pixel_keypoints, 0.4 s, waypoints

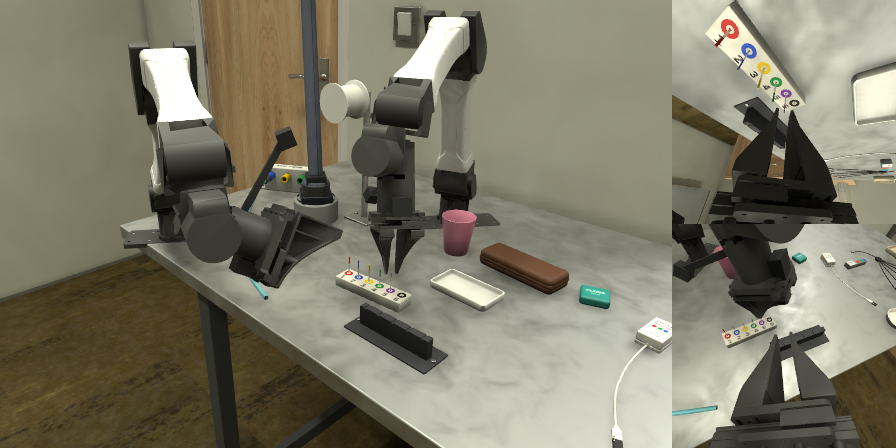R -6 10 694, 83 34 45, 43 12 -89, 15. L 89 68 817, 2 100 7, 100 -2 7, 14. Camera 453, 0 -91 -40

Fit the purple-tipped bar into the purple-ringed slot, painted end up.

R416462500 L561414480572528480551528480
